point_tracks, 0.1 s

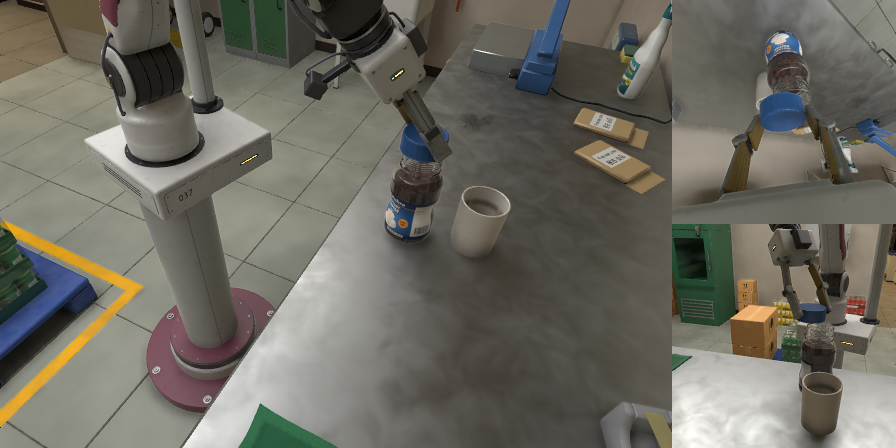R 132 -130 615, 52 48 70, -31 -66 68, 66. Camera 539, 4 -72 -69
0: (390.2, 73.7, 0.530)
1: (440.1, 149.8, 0.585)
2: (413.0, 118.9, 0.644)

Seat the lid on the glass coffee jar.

0: (394.9, 70.4, 0.543)
1: (438.8, 138.8, 0.610)
2: (417.6, 117.5, 0.651)
